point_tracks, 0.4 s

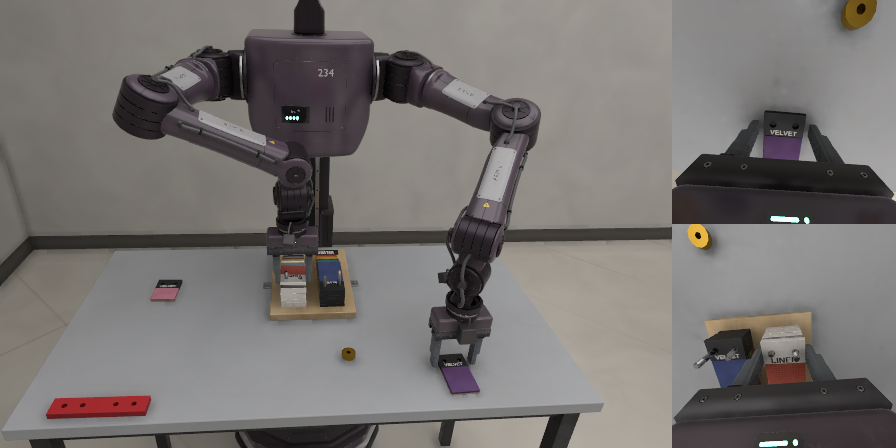R -99 122 1096, -3 88 47, -100 1 -9, 57. L 242 277 980, -3 88 47, 99 -3 13, 70. Base. Camera 1553, 3 -88 -47
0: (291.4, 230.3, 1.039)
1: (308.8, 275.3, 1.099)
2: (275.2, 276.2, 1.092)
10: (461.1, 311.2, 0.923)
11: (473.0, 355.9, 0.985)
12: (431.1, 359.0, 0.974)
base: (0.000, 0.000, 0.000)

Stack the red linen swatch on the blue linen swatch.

0: (291.2, 230.9, 1.040)
1: (306.5, 276.2, 1.099)
2: (277.1, 276.9, 1.093)
10: (460.4, 312.5, 0.927)
11: (472.3, 357.1, 0.988)
12: (430.5, 360.2, 0.977)
